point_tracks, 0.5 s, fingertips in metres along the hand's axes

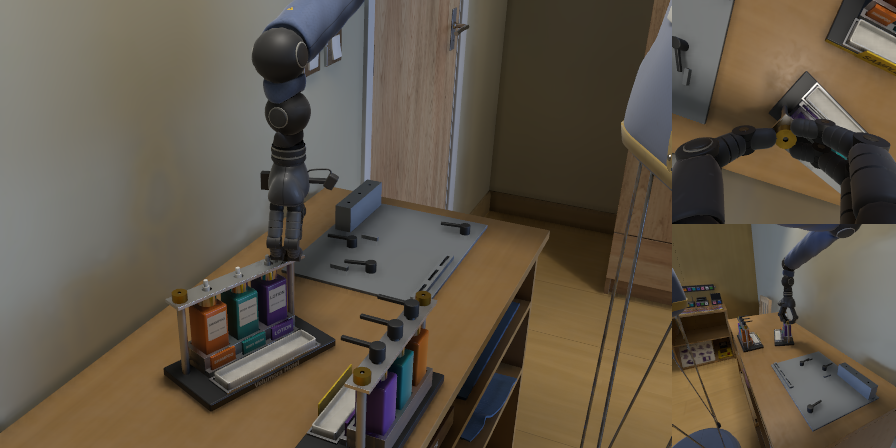R -82 50 1459, -1 90 43, -14 42 -89, 15, tips 0 -20 158, 15 17 160, -15 18 160. Base. Camera 841, 1 -90 -43
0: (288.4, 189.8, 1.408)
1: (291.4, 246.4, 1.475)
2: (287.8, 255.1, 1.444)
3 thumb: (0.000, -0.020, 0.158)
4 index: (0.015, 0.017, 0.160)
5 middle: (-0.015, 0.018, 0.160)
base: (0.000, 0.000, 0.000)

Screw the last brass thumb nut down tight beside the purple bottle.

0: (287.8, 190.0, 1.408)
1: (286.6, 245.7, 1.478)
2: (291.5, 255.9, 1.442)
3 thumb: (0.000, -0.023, 0.159)
4 index: (0.015, 0.020, 0.160)
5 middle: (-0.015, 0.021, 0.160)
